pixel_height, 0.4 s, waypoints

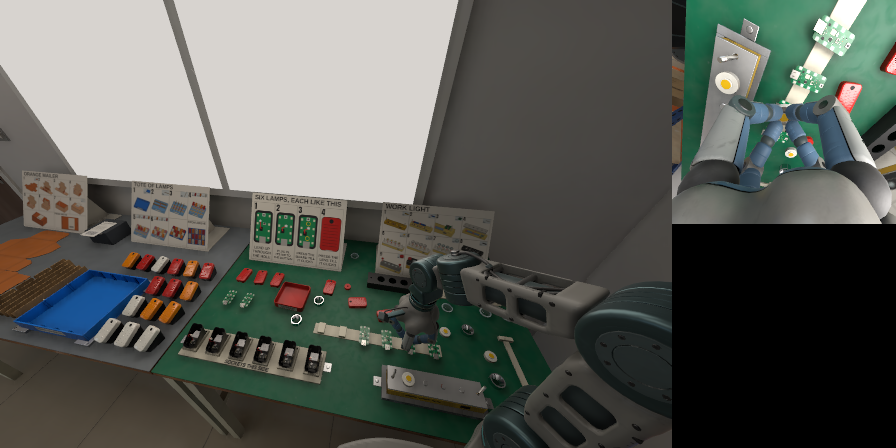R 205 621 339, 0 100 1, 50 -1 87, 13, tips 0 -16 155, 16 0 155, 0 16 155, -16 0 155. Base. Camera 712, 0 57 82, 100 0 0

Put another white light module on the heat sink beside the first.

R426369090498545500487t500510495i481500489m500482489r518500489
